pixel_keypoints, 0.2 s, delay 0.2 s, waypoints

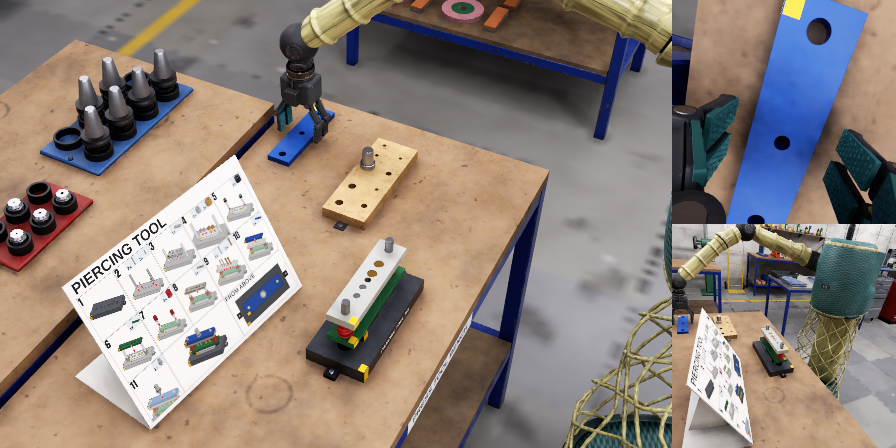R -78 -224 2226, 1 73 68, 88 32 -36, 84. Base. Camera 1387, 0 -73 -68

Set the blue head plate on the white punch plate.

R464298503447351503485370503 B501500500
